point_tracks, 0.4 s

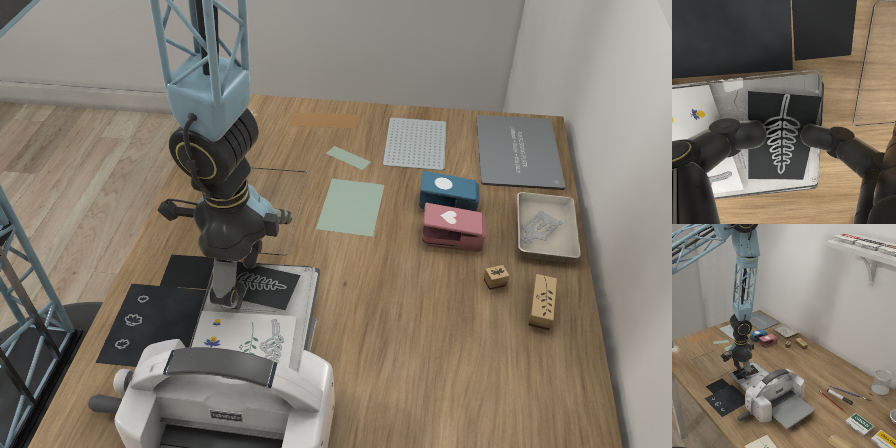R -139 82 967, 2 66 75, 23 -73 64, 32, tips 0 -29 158, 30 119 162, 0 26 160, -30 124 158. Camera 1557, -1 -71 -70
0: (232.4, 225.0, 0.877)
1: (238.0, 290.7, 0.950)
2: (249.1, 263.8, 0.983)
3: (0.000, -0.029, 0.158)
4: (0.030, 0.119, 0.162)
5: (0.000, 0.026, 0.160)
6: (-0.030, 0.124, 0.158)

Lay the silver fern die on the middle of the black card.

0: (231.2, 227.5, 0.874)
1: (237.6, 291.5, 0.949)
2: (247.4, 267.8, 0.978)
3: (0.000, -0.025, 0.158)
4: (0.030, 0.125, 0.156)
5: (0.000, 0.022, 0.160)
6: (-0.030, 0.124, 0.156)
